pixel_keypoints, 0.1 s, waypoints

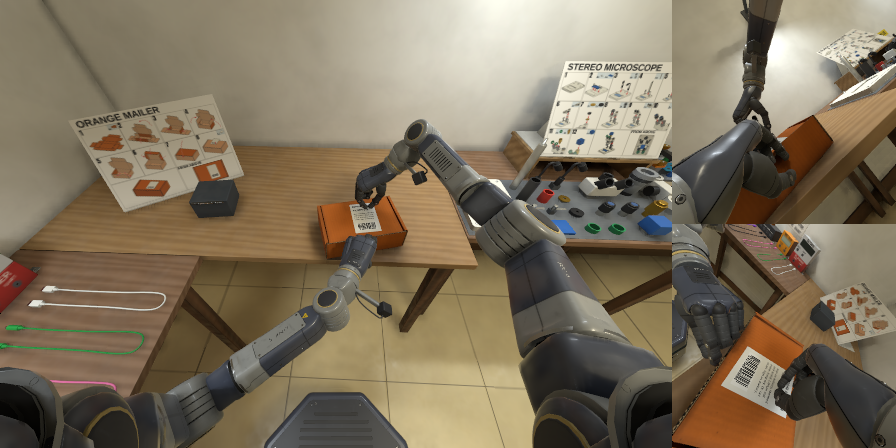R 95 -55 718, -1 64 77, -100 5 -5, 0, tips 16 38 122, 17 53 122, 6 43 73, -10 40 64, -21 39 58. L 99 70 680, 29 -1 96, -29 95 10, 7, tips 15 -31 124, 16 -62 125, 7 -44 74, -10 -40 66, -21 -40 59. Base. Head 0 48. Camera 1359, 0 -67 -75

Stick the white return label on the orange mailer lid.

R533418529534465526524465525t499493502i498510503m500500502r499500501l500500502 L526544500532544500535527499t500500500i500499500m500501499r500500499l499500499 B500500500 E501500
